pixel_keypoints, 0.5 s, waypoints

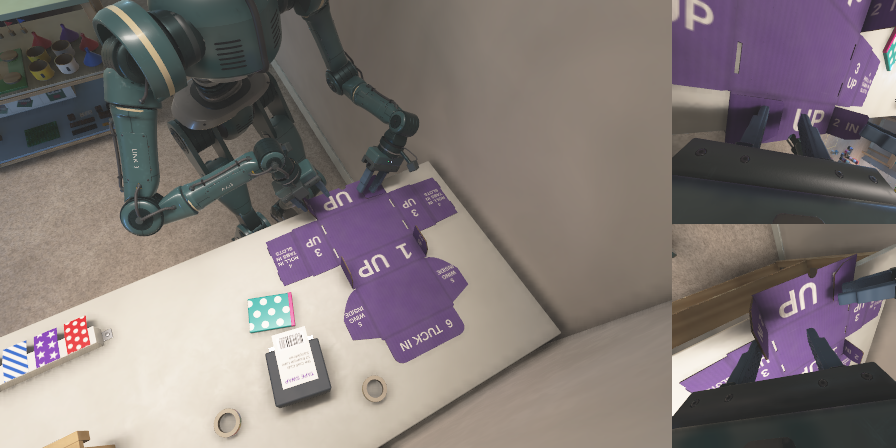R -57 -65 990, 44 43 79, 83 -53 -18, 62. L 90 -105 1065, -42 75 51, -74 4 -67, 42. Base. Camera 915, 4 -48 -88

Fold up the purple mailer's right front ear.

R468430536485470531502451528 L549396508521447504536448509 B500500500
